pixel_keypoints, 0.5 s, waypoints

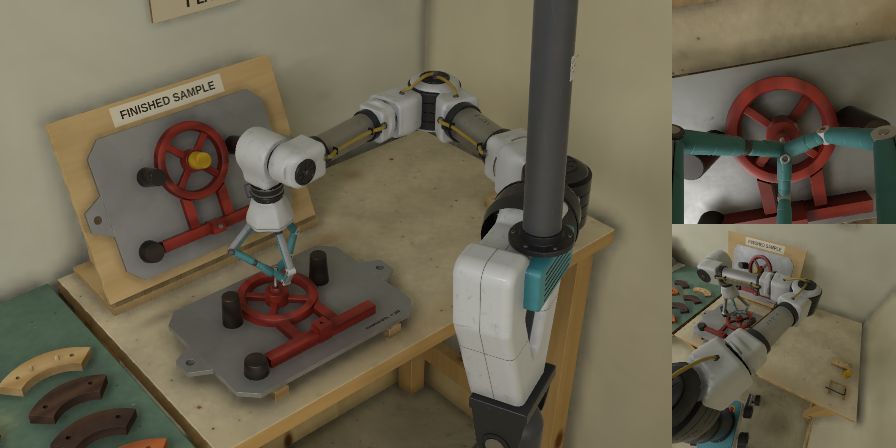R -113 114 1772, 4 81 58, 100 -2 -4, 0, tips 0 -6 166, 6 3 166, -6 4 165. Base. Camera 1141, -2 -83 -55

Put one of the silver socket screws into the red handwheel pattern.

R436515502437592501444592501t500505498i488494493m512495493 B500499500
